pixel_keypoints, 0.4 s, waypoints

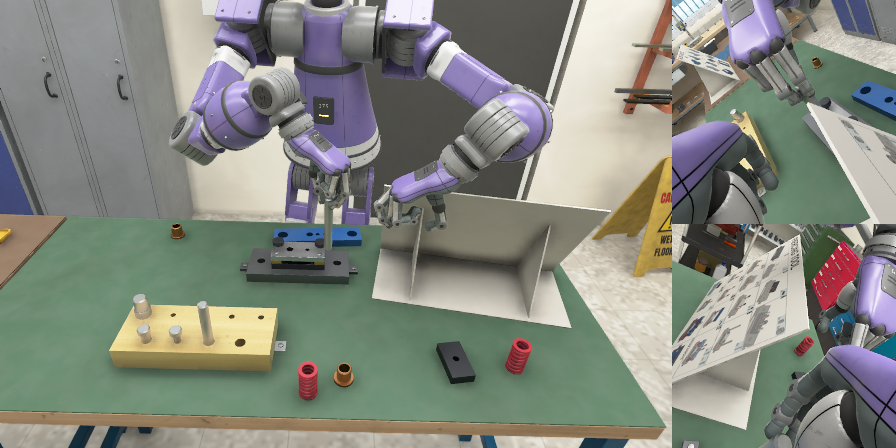R -13 -47 861, -3 84 54, 89 27 -37, 8, tips 16 33 124, 24 56 125, 7 56 125, -10 43 56. L 127 9 787, -3 84 55, 100 8 -6, 35, tips 15 -13 110, 15 -81 111, 7 -44 75, -10 -41 66. Base. Camera 632, 3 -84 -55

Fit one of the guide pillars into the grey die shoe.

R504400562497478554507481561t501516495i498493498m499490495r500499501 L580414500588508500553504500t499500501i500500500m500500500r500500500 B500500500
